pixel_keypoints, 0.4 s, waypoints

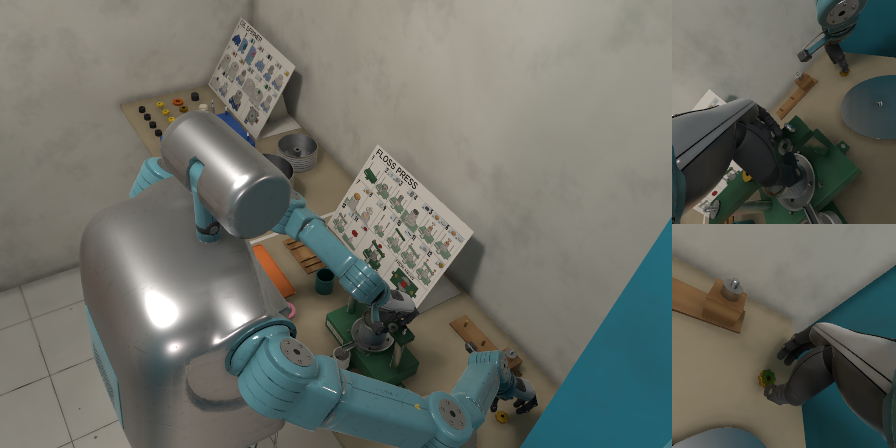R 399 429 1380, -10 73 68, 99 0 14, 44, tips 15 17 124, 24 76 125, 7 77 125. L 131 242 1360, -10 73 68, -89 24 -39, 17, tips 17 -25 107, 17 -69 108, 7 -44 74. Base. Camera 1264, 10 -73 -68

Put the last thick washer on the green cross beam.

R684729500t500500500i500500500m500500500 L563605500550658502560653499t500496500i500509500m500500500 B500501500
